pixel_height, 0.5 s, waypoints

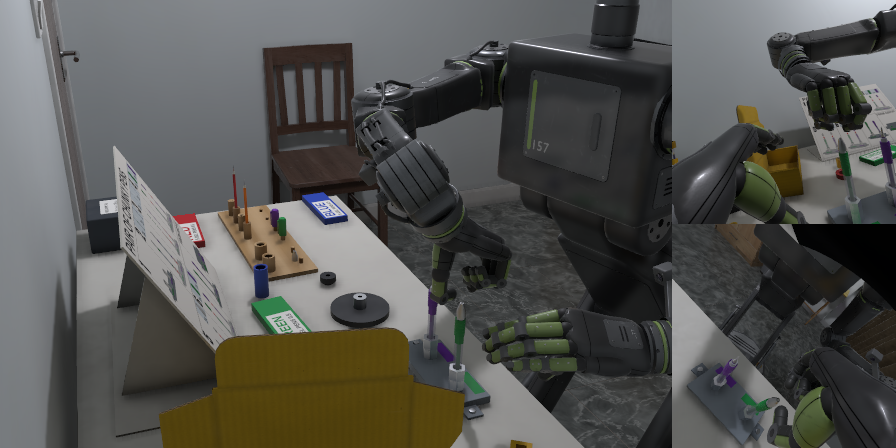R 161 448 782, 0 100 1, 84 0 55, 12, tips 17 27 106, 18 65 107, 6 44 73, -10 40 65, -21 39 59. L 219 478 696, -72 61 32, 69 66 30, 96, tips 15 12 123, 21 -106 124, 4 -106 125, -13 -107 122, -28 -104 102. Base. Camera 600, 0 40 92, 100 1 0

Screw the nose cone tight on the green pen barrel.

R461319121500500500498t500502500i500500502m500500501r500499501l500500500 L520355122 B500500500
